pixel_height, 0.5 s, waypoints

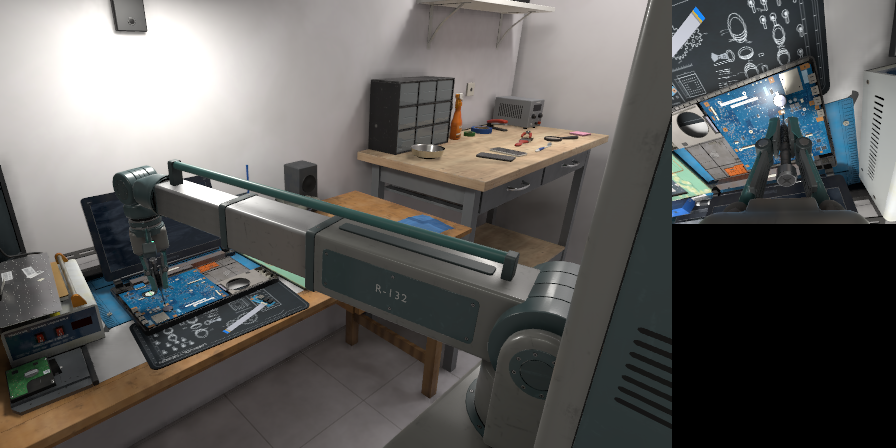R -395 492 844, 4 100 0, -90 4 -44, 10. Base. Camera 576, 0 38 92, 100 -1 0

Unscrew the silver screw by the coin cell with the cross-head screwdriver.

R157287074494447504491 B500500500
